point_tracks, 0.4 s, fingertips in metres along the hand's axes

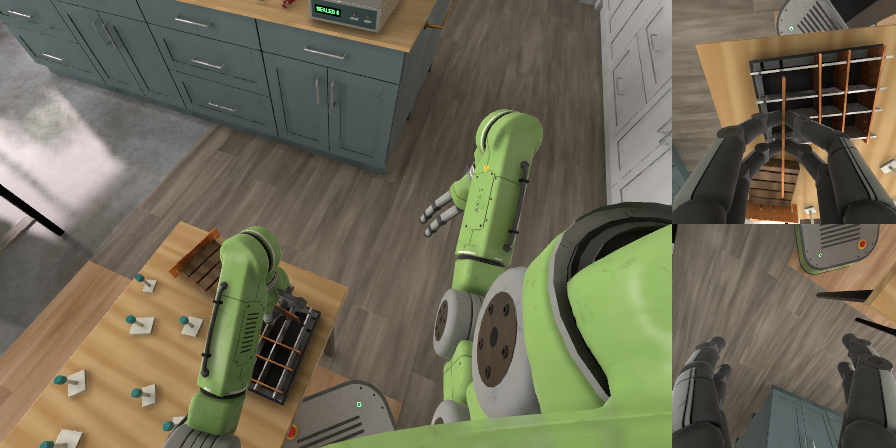R 276 -5 735, 0 54 84, -99 12 -8, 126, tips 18 -74 147, 18 74 147, -18 74 147, -18 -74 147. L -139 183 733, -1 53 85, -48 74 -47, 0, tips 19 5 146, 18 -7 146, -18 -7 146, -18 6 146. Base. Camera 1591, 0 -54 -84
0: (476.6, 187.6, 0.634)
1: (487.7, 217.2, 0.741)
2: (425.7, 224.6, 0.730)
3 thumb: (0.018, -0.074, 0.147)
4 index: (0.018, 0.074, 0.147)
5 middle: (-0.018, 0.074, 0.147)
6 ring: (-0.018, -0.074, 0.147)
10: (264.3, 284.5, 0.631)
11: (271.0, 308.0, 0.728)
12: (276.0, 300.4, 0.738)
13 thumb: (0.019, 0.005, 0.146)
14 index: (0.018, -0.007, 0.146)
15 middle: (-0.018, -0.007, 0.146)
16 ring: (-0.018, 0.006, 0.146)
base: (0.000, 0.000, 0.000)

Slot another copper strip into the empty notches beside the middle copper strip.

10: (274.3, 292.5, 0.640)
11: (280.5, 315.3, 0.737)
12: (284.4, 307.1, 0.747)
13 thumb: (0.019, -0.021, 0.130)
14 index: (0.018, 0.028, 0.122)
15 middle: (-0.018, 0.028, 0.122)
16 ring: (-0.018, -0.029, 0.121)
base: (0.000, 0.000, -0.001)
